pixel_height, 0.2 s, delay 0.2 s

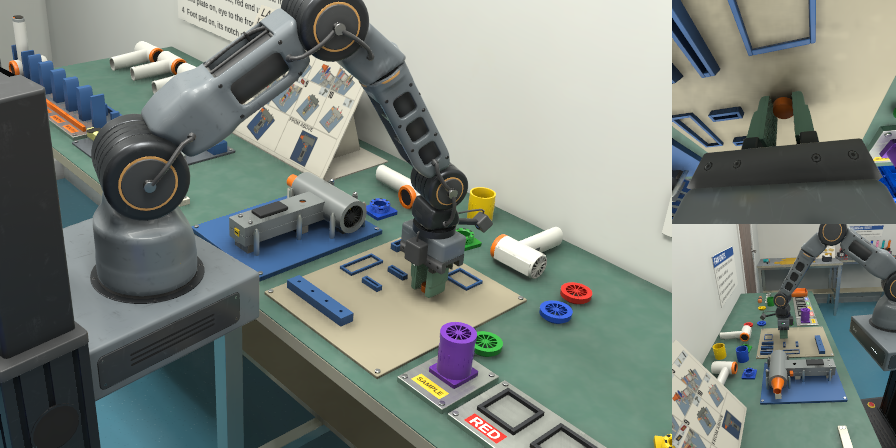R 184 768 1215, 0 100 0, 64 0 -77, 22. Base. Camera 787, 2 48 88, 100 -4 0

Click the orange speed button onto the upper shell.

R429255072500500500478 B500500500
